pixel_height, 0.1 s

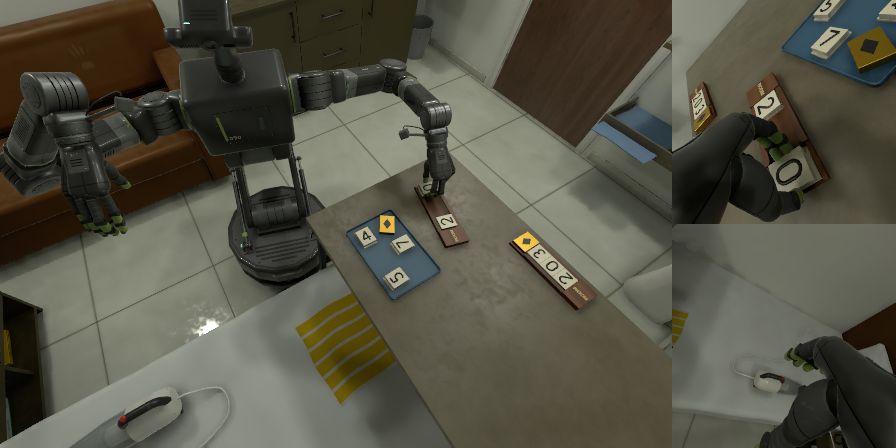R -448 541 390, 0 100 0, 23 0 -97, 96, tips 15 -12 123, 21 106 124, 4 106 125, -13 107 122, -28 104 102. L 296 822 663, -1 100 1, -26 -1 97, 39, tips 14 -19 124, 24 -73 125, 7 -74 125, -10 -43 56, -22 -42 51. Base. Camera 849, -1 84 54, 100 1 0

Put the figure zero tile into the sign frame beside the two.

R121205309500500500500t500500500 L428187023499499500485t501487498i499506499m500506498r500500500l500500500 B500500500
